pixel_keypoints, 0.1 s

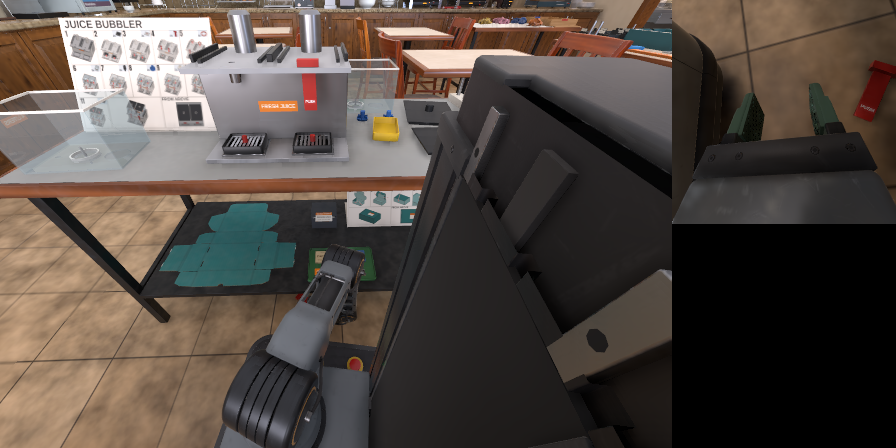R -114 388 972, -82 40 40, 3 -68 73, 56. Base. Head -83 43. Camera 1051, 0 -73 -68

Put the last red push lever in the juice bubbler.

R494640527468662528472635526 B500500500
